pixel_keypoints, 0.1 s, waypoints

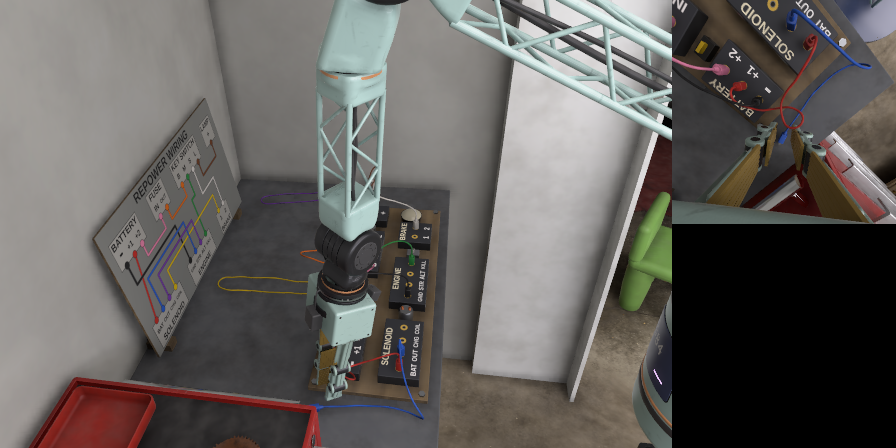R -13 314 1166, -10 83 55, 43 53 -73, 29. Base. Camera 1027, -6 -79 -61

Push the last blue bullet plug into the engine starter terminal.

R498668499486720499497746499 B500500500
